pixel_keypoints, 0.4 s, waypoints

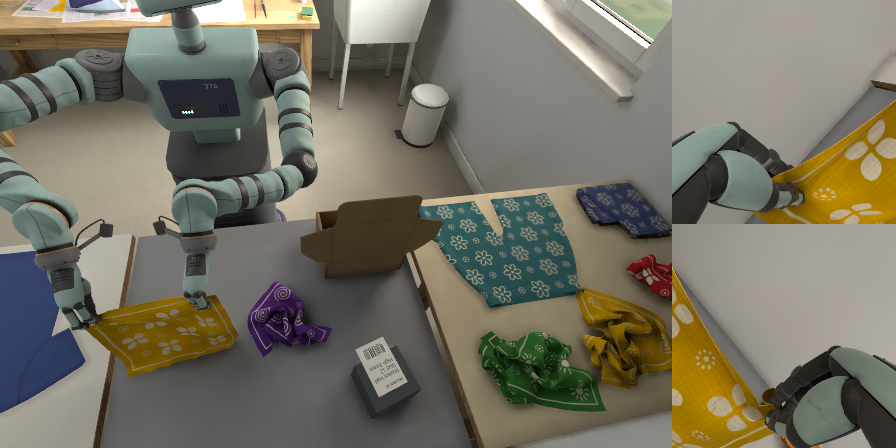R -469 178 681, 0 74 68, 32 64 -70, 0, tips 13 36 102, 18 47 104, 4 48 104. L -266 158 703, -3 74 68, -15 -67 72, 0, tips 12 -36 105, 19 -43 106, 3 -40 106. Base. Camera 1704, 6 -59 -80

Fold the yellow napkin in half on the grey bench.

R238557563269605561267618564t500502499i500497499m500500500 L356539562371588560370600562t501487496i498508497m501505498 B500500500
